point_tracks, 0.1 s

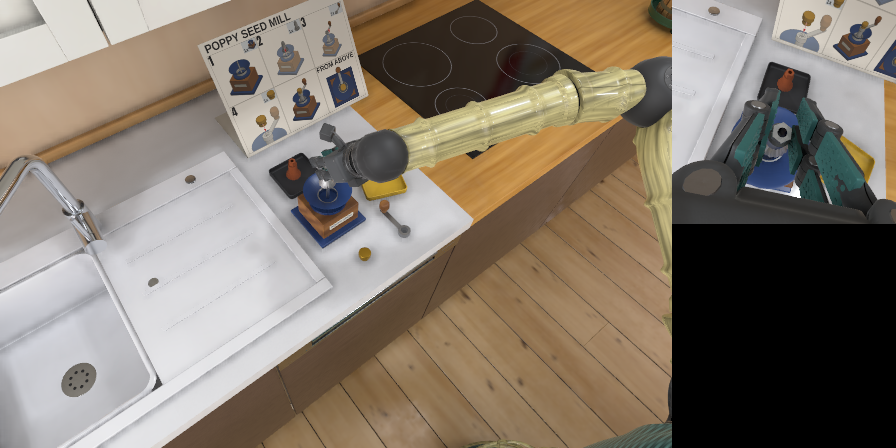R -22 -127 934, -43 -6 90, 79 -52 34, 21. Camera 908, 0 -54 -84
0: (350.2, 159.7, 0.826)
1: (316.7, 167.9, 0.927)
2: (332.0, 158.9, 0.941)

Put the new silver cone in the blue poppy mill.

0: (350.3, 161.0, 0.828)
1: (320.8, 166.7, 0.933)
2: (328.3, 162.3, 0.940)
